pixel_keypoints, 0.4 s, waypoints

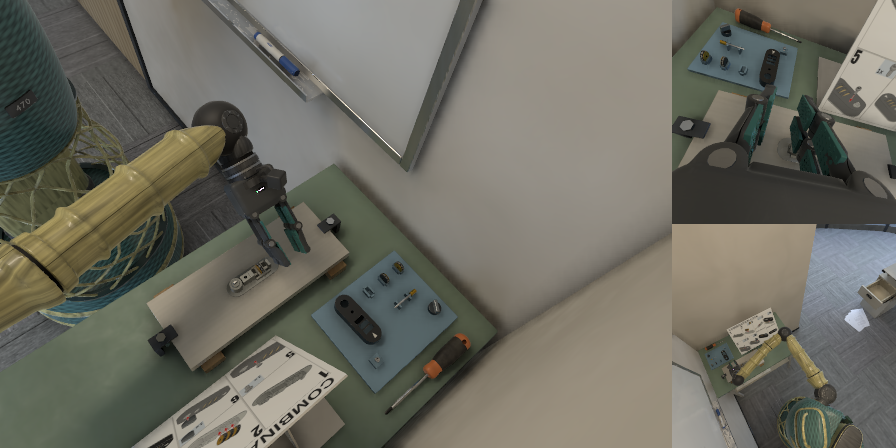R -83 44 777, 45 85 28, -76 52 -38, 30. Base. Camera 1595, 10 -48 -87

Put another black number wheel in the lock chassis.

R499450547540523542518548541 B500500500
